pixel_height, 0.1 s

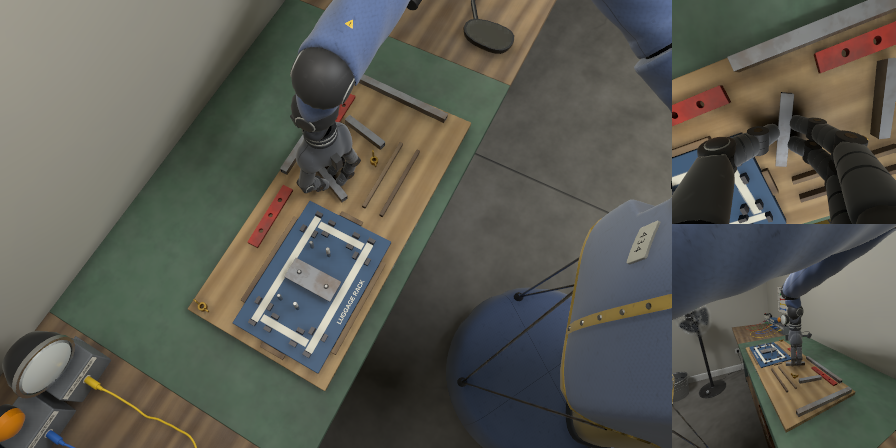R -62 954 480, 3 100 2, 80 -3 60, 10, tips 0 -17 176, 15 16 178, -15 15 178. Base. Camera 992, -5 93 37, 100 5 0

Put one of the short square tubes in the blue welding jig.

R329175050500500500490t500518492i500486495m500485494
